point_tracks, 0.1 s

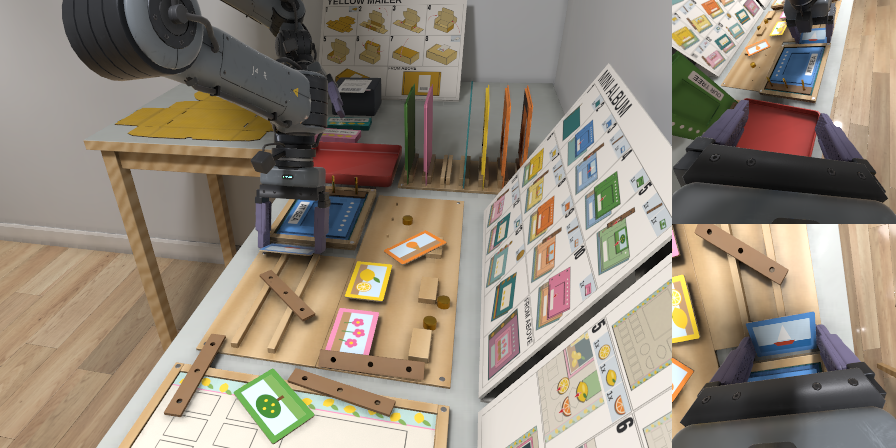R -72 30 827, -4 99 16, -97 -8 25, 85. L -40 -211 1045, 26 88 -41, -89 38 25, 94. Base. Camera 463, -5 -86 -52
0: (292.5, 167.2, 0.808)
1: (321.9, 244.2, 0.814)
2: (260.6, 238.7, 0.840)
10: (301.8, 75.9, 1.093)
11: (291.2, 132.1, 1.059)
12: (340.2, 108.3, 1.031)
base: (0.000, 0.000, 0.000)

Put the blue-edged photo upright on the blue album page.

0: (292.4, 163.0, 0.804)
1: (320.4, 240.6, 0.811)
2: (260.6, 234.6, 0.837)
10: (301.8, 75.8, 1.094)
11: (291.2, 131.9, 1.059)
12: (340.2, 108.2, 1.031)
